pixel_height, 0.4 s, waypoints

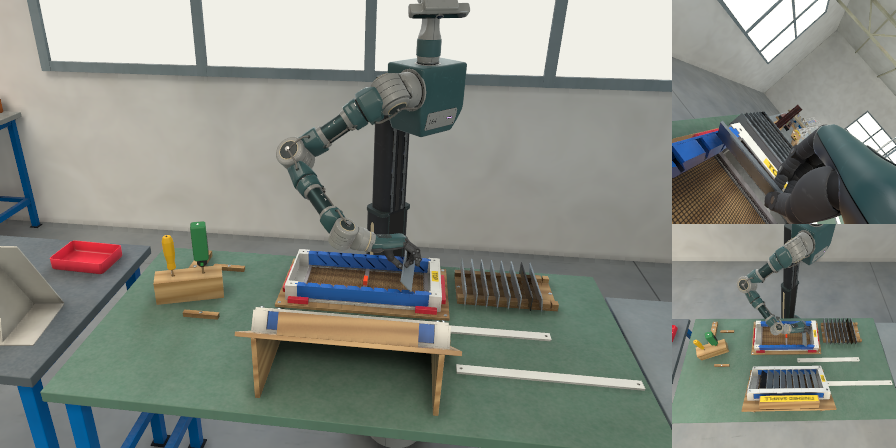R 216 836 1469, 56 83 -9, 82 -53 21, 0, tips 17 31 126, 20 44 118, 5 41 112, -12 68 121, -28 70 109. Base. Camera 926, 0 43 90, 100 0 0

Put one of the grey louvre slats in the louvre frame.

R410266083504495500500t499515496i500496498m501494495r500500500l500500500 B500500500
